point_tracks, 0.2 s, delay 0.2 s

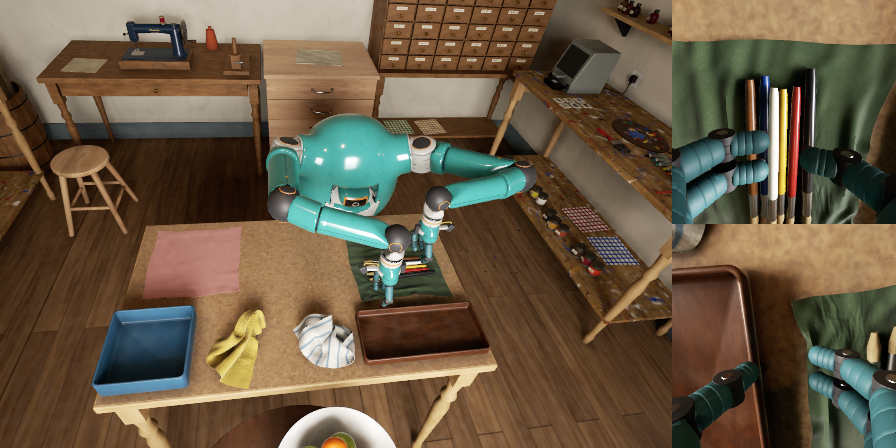R 136 205 1161, -7 72 69, -12 -69 71, 39, tips 0 -29 145, 12 27 147, -12 28 147. L 270 98 1274, -8 72 69, 13 69 -71, 21, tips 0 20 130, 12 -18 131, -12 -18 131. Base. Camera 1000, 7 -72 -69
0: (388.0, 266.4, 1.078)
1: (383.4, 301.1, 1.140)
2: (379.3, 284.5, 1.182)
3: (0.000, -0.029, 0.145)
4: (0.012, 0.027, 0.147)
5: (-0.012, 0.028, 0.147)
10: (427.6, 226.6, 1.192)
11: (420.4, 258.1, 1.260)
12: (416.8, 248.6, 1.289)
13: (0.000, 0.020, 0.130)
14: (0.012, -0.018, 0.131)
15: (-0.012, -0.018, 0.131)
base: (0.000, 0.000, 0.000)

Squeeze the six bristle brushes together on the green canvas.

0: (388.8, 265.7, 1.079)
1: (384.2, 300.3, 1.141)
2: (380.0, 283.7, 1.184)
10: (427.6, 226.7, 1.192)
11: (420.8, 259.0, 1.257)
12: (416.5, 247.9, 1.291)
13: (0.000, 0.026, 0.136)
14: (0.012, -0.025, 0.137)
15: (-0.012, -0.025, 0.137)
